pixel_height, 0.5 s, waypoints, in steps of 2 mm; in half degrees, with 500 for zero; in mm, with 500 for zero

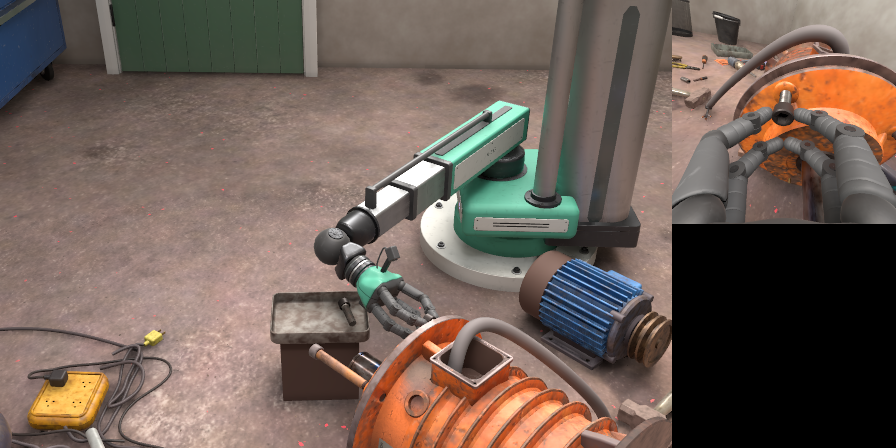R 149 907 1155, 67 27 -70, -63 -29 -72, 21, tips 21 -19 146, 18 18 146, -18 7 143, -18 -8 143. Camera 1184, 0 51 86, 100 1 0

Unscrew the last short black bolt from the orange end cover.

R423326138514506485508t498496501i500504501m500514503r500488503
